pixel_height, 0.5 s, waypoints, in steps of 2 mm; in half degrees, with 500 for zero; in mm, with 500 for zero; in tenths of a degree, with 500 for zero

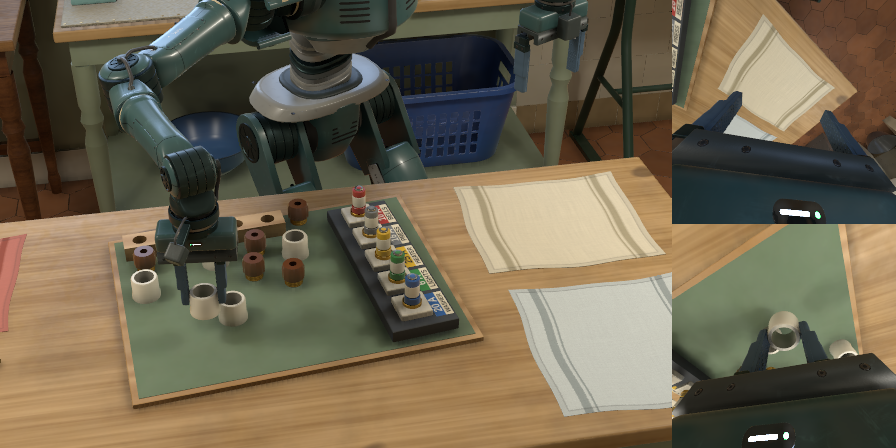R -212 941 1201, 0 100 0, -100 0 -5, 41. L 333 777 1565, 0 100 0, 81 0 59, 110. Base. Camera 1849, -1 56 83, 100 2 0

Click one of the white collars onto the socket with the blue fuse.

R330267470500500500490 L547073536 B500500500
